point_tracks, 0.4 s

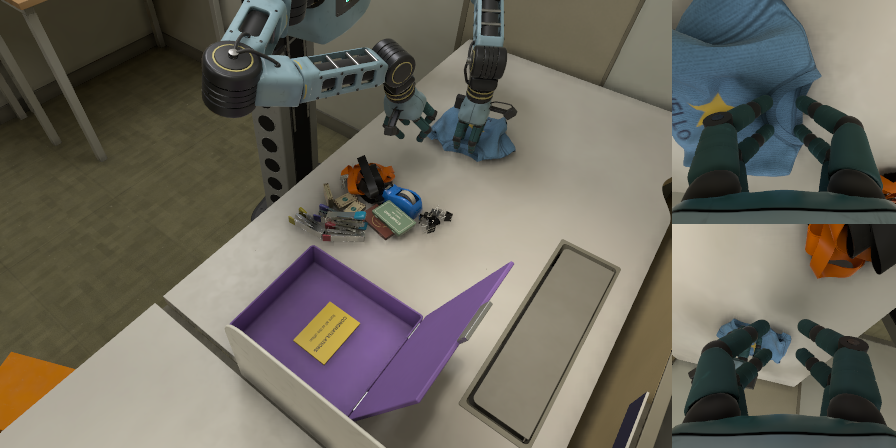R 173 -214 1079, 31 38 87, -88 -23 42, 28, tips 19 -22 131, 19 22 131, -19 22 131, -19 -22 131. L 328 -206 1199, 0 64 77, -45 69 -57, 22, tips 19 19 131, 19 -19 131, -19 -19 131, -19 19 131. Base. Camera 1563, 0 -64 -77
0: (401.2, 95.3, 0.975)
1: (421.8, 129.5, 1.069)
2: (401.6, 126.4, 1.090)
3: (0.019, -0.022, 0.131)
4: (0.019, 0.022, 0.131)
5: (-0.019, 0.022, 0.131)
6: (-0.019, -0.022, 0.131)
10: (476.5, 100.5, 1.107)
11: (463.3, 145.7, 1.187)
12: (468.3, 135.7, 1.211)
13: (0.019, 0.019, 0.131)
14: (0.019, -0.019, 0.131)
15: (-0.019, -0.019, 0.131)
16: (-0.019, 0.019, 0.131)
base: (0.000, 0.000, 0.000)

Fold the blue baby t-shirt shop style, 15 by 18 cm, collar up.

0: (401.2, 95.3, 0.975)
1: (421.9, 129.5, 1.069)
2: (401.5, 126.5, 1.090)
10: (475.2, 104.5, 1.117)
11: (462.2, 149.1, 1.196)
12: (467.2, 139.0, 1.221)
13: (0.019, 0.020, 0.131)
16: (-0.019, 0.020, 0.131)
